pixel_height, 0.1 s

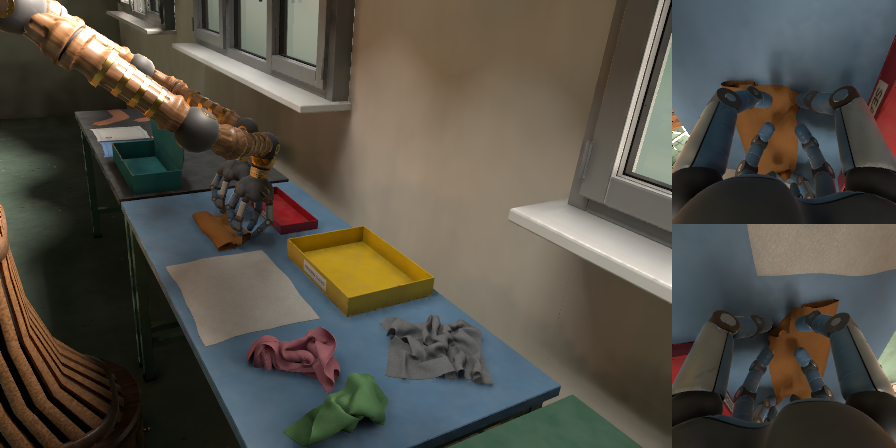R -250 762 1667, -22 97 -11, -93 -17 33, 54, tips 0 -37 180, 36 0 180, 0 37 179, -38 0 178. L -337 763 1845, -22 97 -11, 30 17 94, 53, tips 0 37 180, 36 0 179, 0 -35 180, -38 0 178. Base. Camera 808, 2 40 92, 100 -6 0

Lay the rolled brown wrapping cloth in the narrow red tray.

R245227047500500500505t500497499i504500499m500503500r498500500 L227205047500500500507t500503500i503500499m500496500r498500500 B500500500
